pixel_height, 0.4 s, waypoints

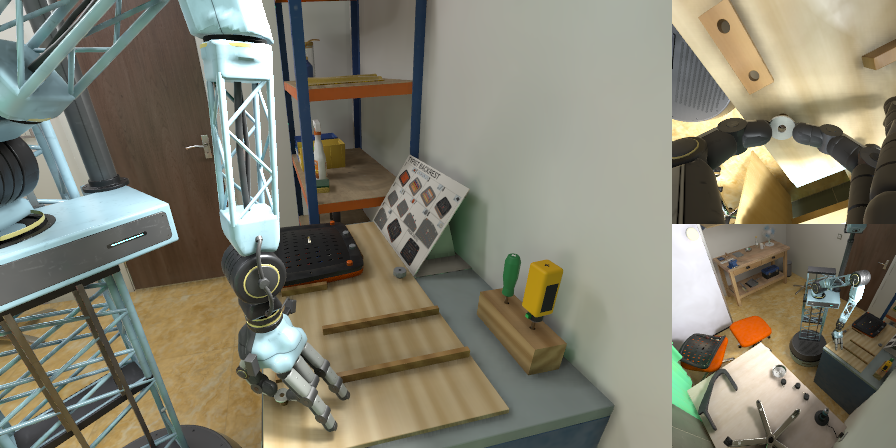R -130 555 435, 5 100 -2, 94 -5 -33, 20, tips 0 -24 158, 30 109 169, 0 19 160, -30 105 171. Base. Camera 588, -2 43 90, 100 5 0

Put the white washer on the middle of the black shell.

R287356052499495500485t500502499i500498501m500496498r500500500 B500500500
